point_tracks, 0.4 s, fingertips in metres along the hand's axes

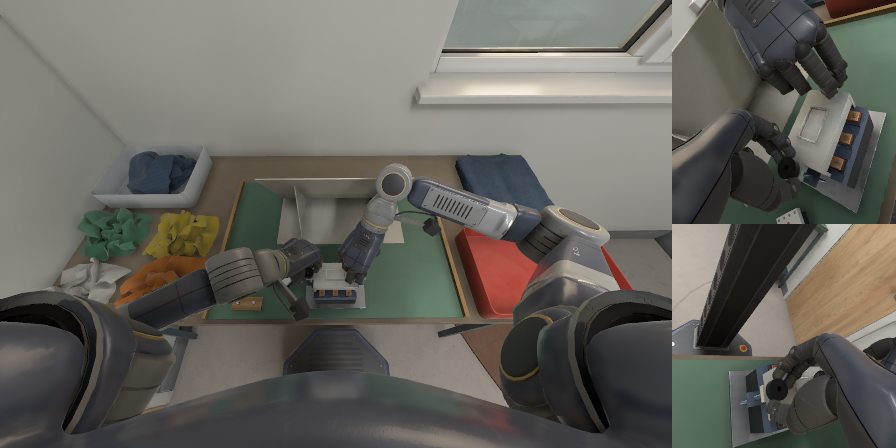R 62 115 553, 0 53 85, -56 71 -44, 21, tips 15 29 125, 24 66 126, 7 64 125, -10 40 66, -22 39 59. L -68 119 551, 0 53 85, -62 66 -41, 22, tips 14 -27 124, 24 -64 125, 6 -65 125, -10 -41 65, -21 -39 60. Base. Head 0 58. Camera 1472, 0 -53 -85
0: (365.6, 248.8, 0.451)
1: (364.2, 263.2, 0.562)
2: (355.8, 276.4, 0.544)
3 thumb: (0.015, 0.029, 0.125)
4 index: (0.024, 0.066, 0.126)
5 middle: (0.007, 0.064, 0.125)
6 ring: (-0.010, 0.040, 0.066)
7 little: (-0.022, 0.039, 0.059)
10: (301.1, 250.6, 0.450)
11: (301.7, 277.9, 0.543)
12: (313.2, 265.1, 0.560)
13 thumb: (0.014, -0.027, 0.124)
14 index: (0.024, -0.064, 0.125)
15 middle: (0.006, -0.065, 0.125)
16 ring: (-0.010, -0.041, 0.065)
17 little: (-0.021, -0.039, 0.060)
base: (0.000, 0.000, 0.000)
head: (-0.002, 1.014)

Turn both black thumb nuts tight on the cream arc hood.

0: (366.1, 249.2, 0.452)
1: (363.8, 266.3, 0.559)
2: (357.2, 273.2, 0.550)
3 thumb: (0.016, 0.037, 0.123)
4 index: (0.023, 0.059, 0.124)
5 middle: (0.006, 0.060, 0.124)
6 ring: (-0.010, 0.040, 0.064)
7 little: (-0.021, 0.040, 0.057)
10: (301.4, 250.8, 0.451)
11: (303.0, 274.8, 0.548)
12: (311.2, 268.3, 0.557)
13 thumb: (0.016, -0.036, 0.123)
14 index: (0.023, -0.060, 0.125)
15 middle: (0.006, -0.061, 0.124)
16 ring: (-0.009, -0.041, 0.064)
17 little: (-0.021, -0.039, 0.058)
